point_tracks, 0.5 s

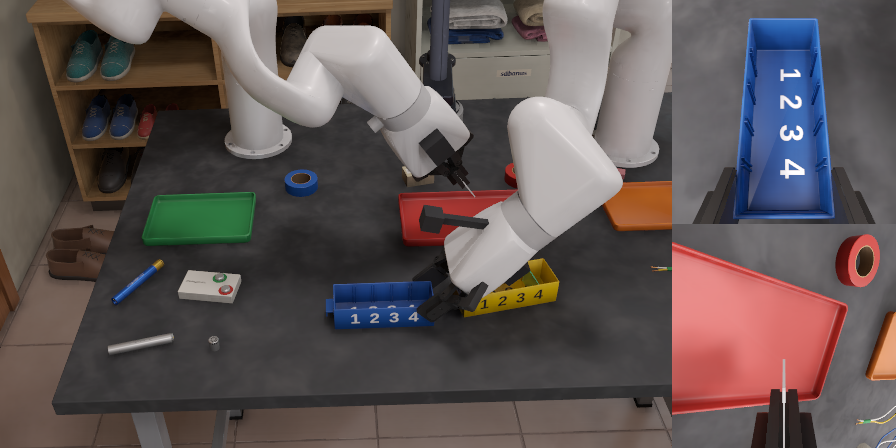R 177 -77 1130, 54 52 66, 77 -62 -14, 0. L 132 91 1025, -68 59 44, -1 -61 79, 51. Camera 1616, -4 -80 -60
0: (415.6, 121.7, 1.051)
1: (448.6, 175.2, 1.131)
2: (459.5, 166.5, 1.128)
10: (501.4, 238.9, 0.973)
11: (429.7, 273.3, 1.054)
12: (435.7, 308.9, 0.997)

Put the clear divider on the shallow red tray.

0: (418.2, 155.7, 1.100)
1: (459.5, 193.2, 1.181)
2: (468.0, 183.0, 1.177)
10: (501.3, 239.5, 0.973)
11: (430.0, 275.9, 1.051)
12: (435.2, 307.1, 1.001)
